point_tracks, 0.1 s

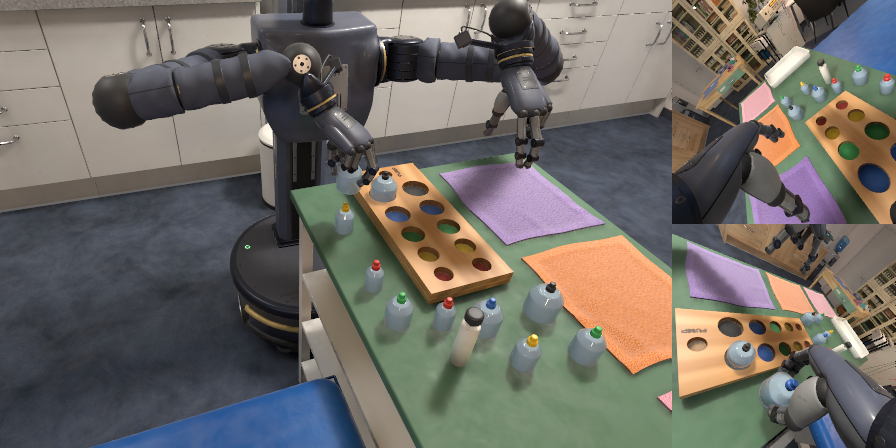R 27 -98 900, -6 78 63, 89 33 -32, 43, tips 15 17 124, 24 75 126, 6 74 125, -10 43 56, -22 42 51. L 316 -147 861, -5 78 63, -30 -61 73, 96, tips 15 12 123, 23 -106 124, 6 -106 125, -10 -40 66, -21 -39 60. Base. Camera 600, 5 -78 -63
0: (354.0, 116.0, 0.825)
1: (334.5, 168.1, 0.910)
2: (363.5, 177.6, 0.890)
3: (0.015, 0.017, 0.124)
4: (0.024, 0.075, 0.126)
5: (0.006, 0.074, 0.125)
6: (-0.010, 0.043, 0.056)
7: (-0.022, 0.042, 0.051)
10: (524.6, 81.9, 0.786)
11: (487.7, 129.7, 0.904)
12: (523.2, 160.2, 0.819)
13: (0.015, 0.012, 0.123)
14: (0.023, -0.106, 0.124)
15: (0.006, -0.106, 0.125)
16: (-0.010, -0.040, 0.066)
17: (-0.021, -0.039, 0.060)
base: (0.000, 0.000, 0.000)

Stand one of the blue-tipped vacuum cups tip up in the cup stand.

0: (374.2, 121.2, 0.816)
1: (356.2, 174.7, 0.898)
2: (378.9, 182.0, 0.883)
3: (0.016, 0.032, 0.121)
4: (0.023, 0.066, 0.124)
5: (0.006, 0.068, 0.123)
10: (524.4, 82.0, 0.787)
11: (487.5, 129.8, 0.904)
12: (523.0, 160.2, 0.820)
17: (-0.021, -0.039, 0.059)
